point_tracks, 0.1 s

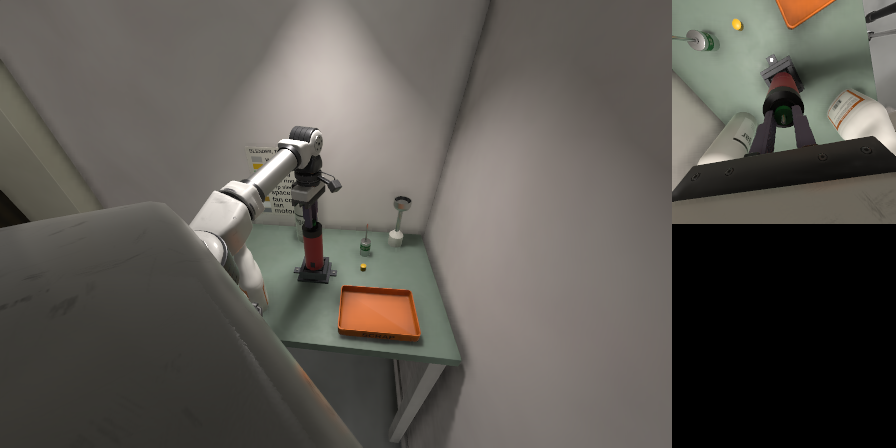R -72 -10 656, -1 82 57, -36 53 -77, 24. Base. Head 46 35. Camera 1479, 0 -82 -57
0: (307.7, 181.5, 0.588)
1: (313.6, 215.8, 0.673)
2: (306.8, 223.5, 0.639)
base: (0.000, 0.000, 0.000)
head: (0.805, 0.610)

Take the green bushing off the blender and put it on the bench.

0: (307.4, 177.2, 0.581)
1: (312.9, 212.9, 0.664)
2: (307.0, 219.4, 0.635)
